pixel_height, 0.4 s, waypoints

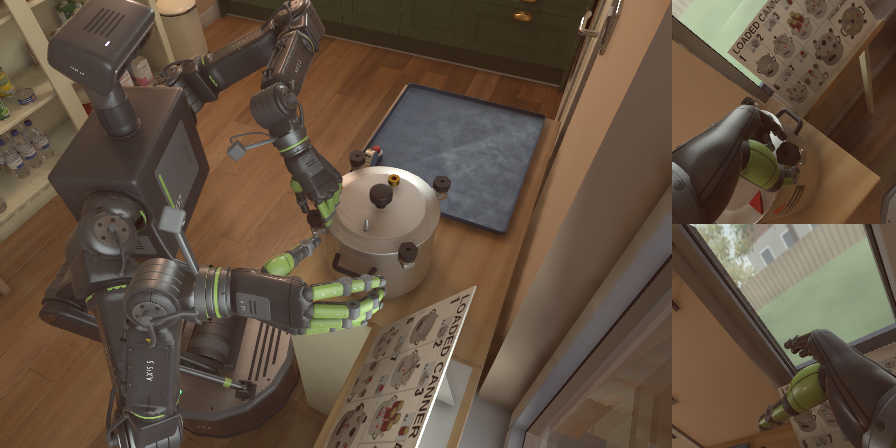R -13 487 346, 76 25 61, 65 -20 -73, 96, tips 15 -12 123, 21 106 124, 4 106 125, -13 107 122, -28 104 102. L -70 701 611, 0 100 0, -69 0 73, 27, tips 15 -18 124, 15 -76 125, 6 -44 74, -10 -40 66, -22 -39 59. Base. Camera 898, -3 77 64, 100 4 0

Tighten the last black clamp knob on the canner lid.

R341262412i500500500m500500500r500500500 L314215197500405500501t500500500i500501500m500500500r500500500l500500500 B500500500
